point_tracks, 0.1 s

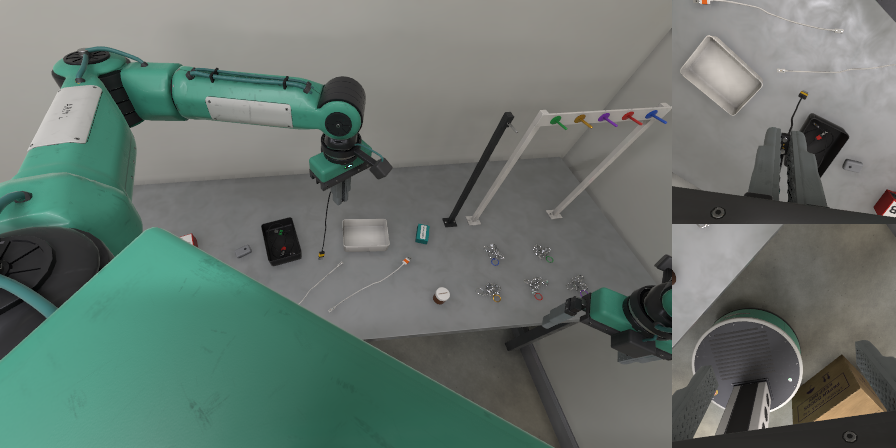R 433 198 510, 0 56 83, 87 40 -27, 110. L 10 -58 624, 0 58 82, -82 47 -33, 7. Head 29 55. Camera 802, 0 -57 -82
0: (646.0, 316.3, 0.411)
1: (545.3, 318.7, 0.528)
2: (628.4, 357.1, 0.493)
10: (340.0, 151.8, 0.526)
11: (334.3, 198.4, 0.620)
12: (344.6, 192.9, 0.629)
head: (0.504, 0.961)

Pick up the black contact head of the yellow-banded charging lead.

0: (645.2, 316.2, 0.411)
1: (544.8, 318.7, 0.528)
2: (627.9, 357.0, 0.492)
10: (321.0, 138.2, 0.544)
11: (320.9, 185.5, 0.638)
12: (326.1, 179.7, 0.647)
